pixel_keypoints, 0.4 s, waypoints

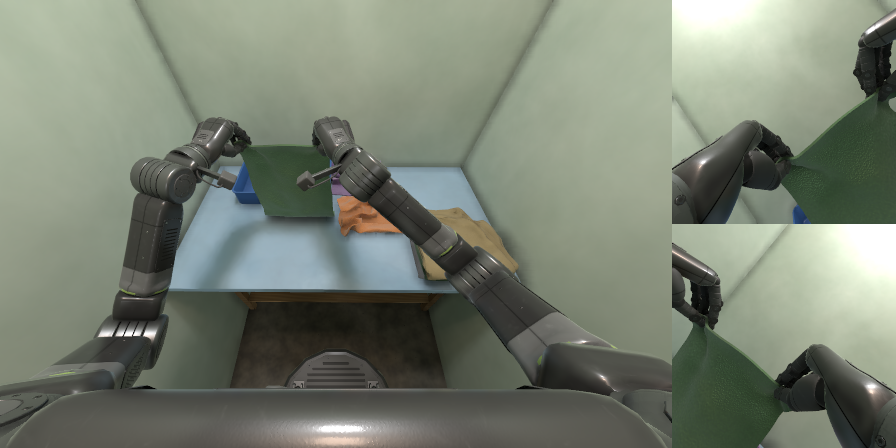R -43 -198 564, -27 -10 96, -26 -95 -17, 0, tips 15 41 125, 22 52 126, 4 52 125, -12 47 122, -28 49 109. L -233 -199 565, 17 -13 98, -17 97 16, 0, tips 14 -47 121, 23 -55 126, 3 -55 125, -13 -48 122, -28 -50 109. Base. Head 0 52. Camera 665, 0 -61 -79

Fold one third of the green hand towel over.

R493397514484420512482408514t504535482i496478490m501492496r500501500l500500500 L376397516408420513409408516t505477487i496520491m502508496r500500500l500500500 B500500500
